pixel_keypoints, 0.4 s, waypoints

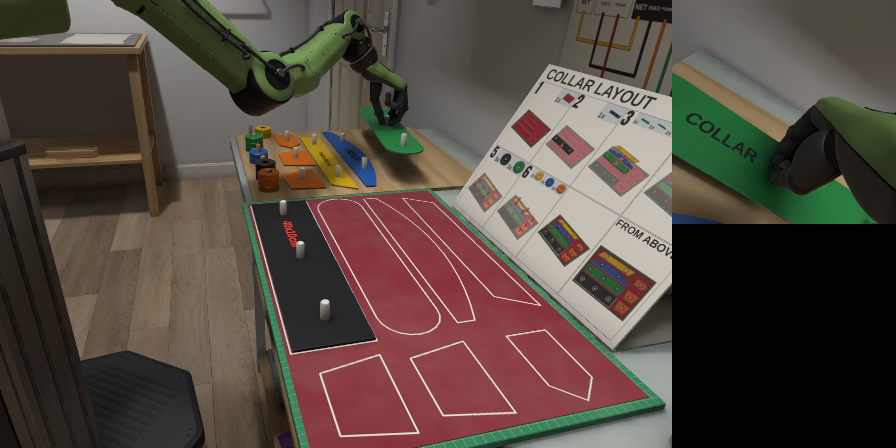R 118 -245 1155, 0 89 45, 99 -7 14, 3, tips 16 37 125, 24 54 126, 6 56 126, -10 42 58. Base. Camera 397, 3 -89 -45

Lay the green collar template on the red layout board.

R552261499547341499553340498t501507498i499496499m500496498r500500500 B500500500
